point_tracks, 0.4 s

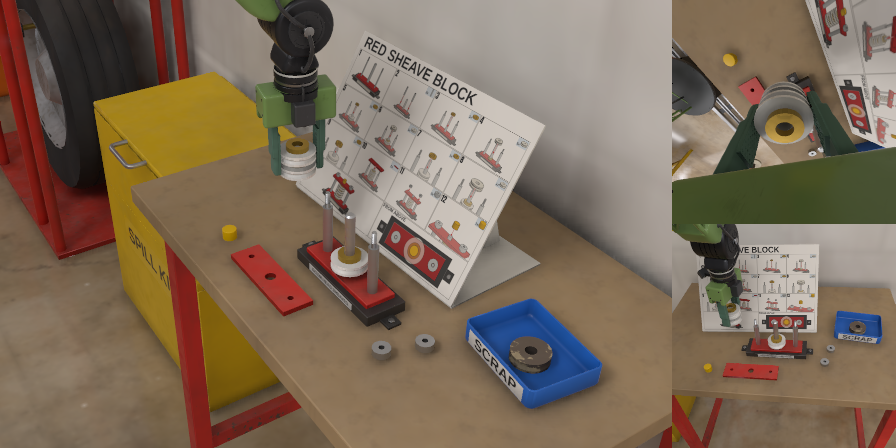R -60 -89 1370, -1 82 57, 94 -19 28, 56. Base. Camera 857, 1 -82 -57
0: (295.0, 95.7, 1.302)
1: (272.7, 169.7, 1.360)
2: (319.7, 161.4, 1.381)
base: (0.000, 0.000, 0.000)

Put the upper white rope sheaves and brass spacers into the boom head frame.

0: (335.2, 111.7, 1.236)
1: (313.1, 188.9, 1.293)
2: (355.6, 180.3, 1.314)
